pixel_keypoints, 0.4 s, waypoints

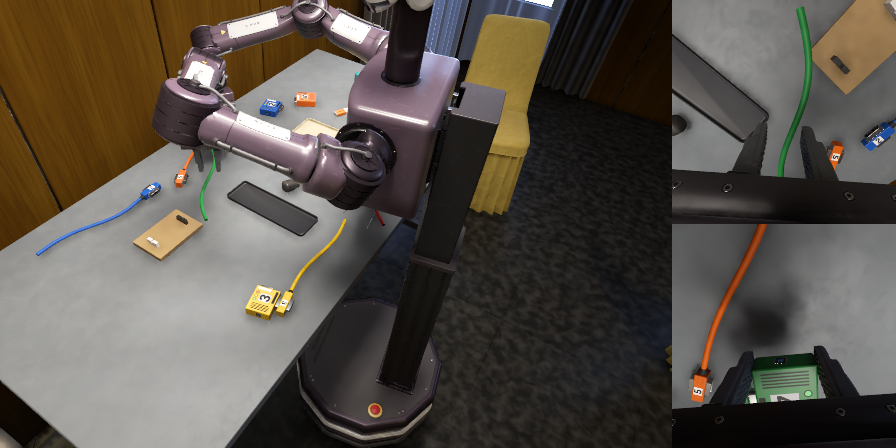R -358 -288 1431, 0 78 63, 91 -26 33, 59. L -326 -149 1208, -6 67 74, -99 2 -10, 33. Base. Camera 930, 6 -70 -71

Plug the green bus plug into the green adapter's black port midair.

R376309535370364538392357537 L367356500363413500384413500 B500500500
